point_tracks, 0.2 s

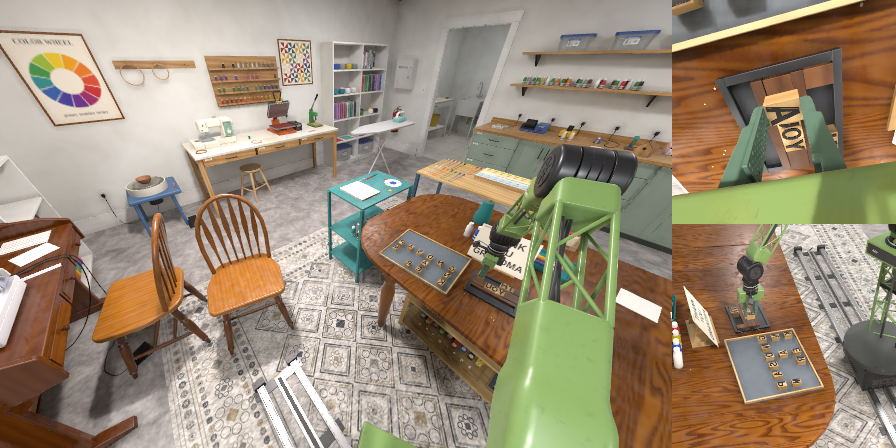R 685 234 1050, 0 81 59, 69 -43 59, 35. Base. Camera 879, 0 -81 -59
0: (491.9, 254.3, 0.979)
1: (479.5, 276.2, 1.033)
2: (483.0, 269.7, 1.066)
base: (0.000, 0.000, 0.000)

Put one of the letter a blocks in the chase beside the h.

0: (503.4, 255.9, 0.976)
1: (490.7, 276.9, 1.035)
2: (493.2, 271.9, 1.059)
